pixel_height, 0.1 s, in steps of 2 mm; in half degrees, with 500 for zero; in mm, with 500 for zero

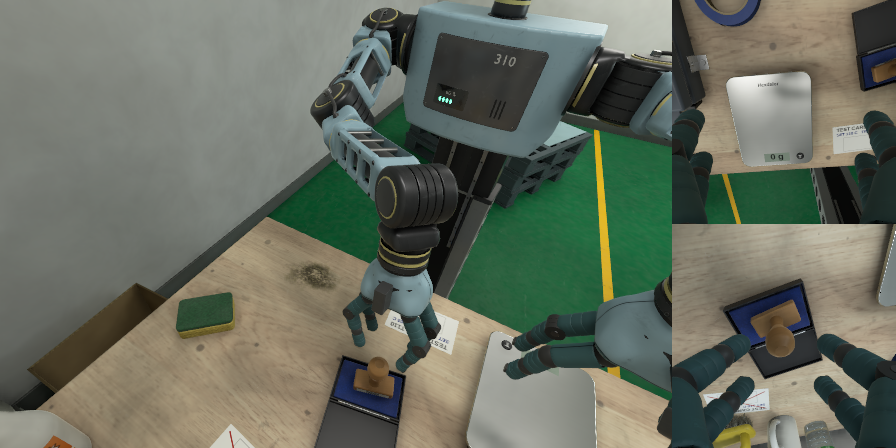R 91 419 228, -1 97 -24, 81 -13 -57, 48, tips 19 -32 131, 19 32 131, -19 32 131, -19 -32 131. L 264 320 124, 0 100 0, -81 0 58, 112, tips 19 66 131, 19 -66 131, -19 -66 131, -19 66 131. Camera 1450, 3 67 75, 100 -5 0

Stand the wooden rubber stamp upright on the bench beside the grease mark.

R383347509500500500485t500505500i500490500m500490500r500510500 L590393565500500500500
